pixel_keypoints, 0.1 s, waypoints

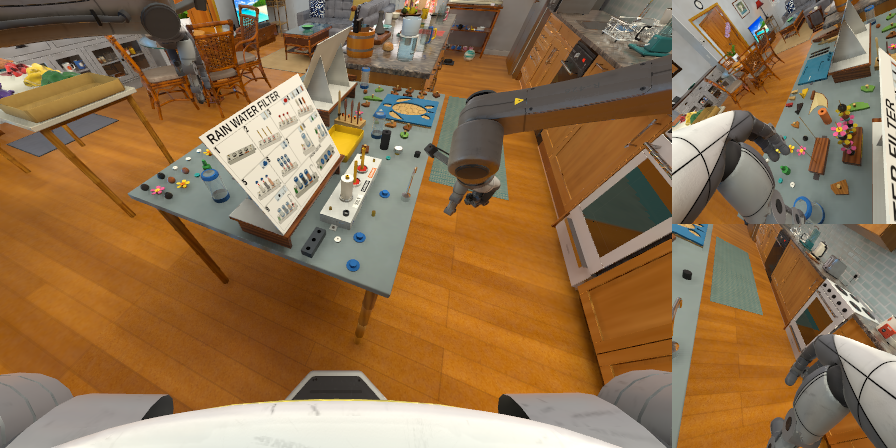R 320 -44 583, 0 64 77, 86 -39 32, 27, tips 15 20 122, 17 81 124, 7 47 80, -11 44 71. L -324 -326 543, 1 64 77, 34 72 -60, 68, tips 12 -9 134, 26 -92 136, 7 -93 135, -11 -44 71. Base. Head 0 50. Camera 593, 0 -64 -77

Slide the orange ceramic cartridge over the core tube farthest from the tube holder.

R645417502616477504627470499t499500500m500500500r500500500 L327247591355342576356320577t500500500i500500500r500500499 B500499500 E502500
